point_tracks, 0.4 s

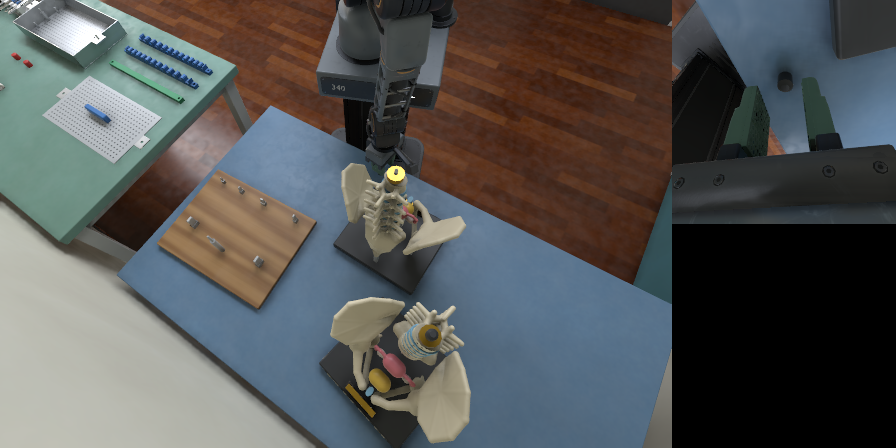R 132 -168 959, 7 40 91, -65 72 -26, 31. Base. Camera 868, -7 -40 -91
0: (384.4, 136.6, 0.849)
1: (387.3, 157.5, 0.966)
2: (376.4, 169.6, 0.952)
base: (0.000, 0.000, 0.000)

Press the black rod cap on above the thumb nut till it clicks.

0: (383.6, 137.7, 0.856)
1: (386.7, 158.5, 0.972)
2: (375.8, 170.4, 0.959)
